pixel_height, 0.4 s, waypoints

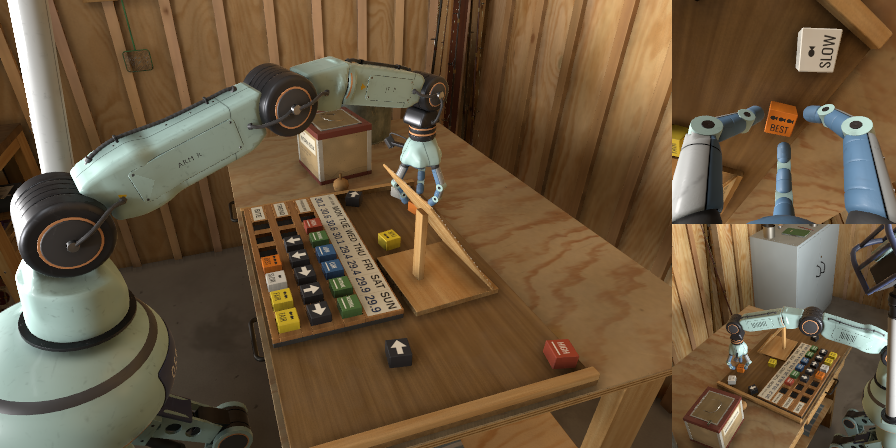R 176 533 966, 1 100 1, 96 -2 29, 52, tips 0 -34 146, 29 17 146, -30 17 147. Base. Camera 586, -2 53 85, 100 4 0

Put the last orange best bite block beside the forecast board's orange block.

R418199040500500500490t500506500i495497500m506496500 B500500500
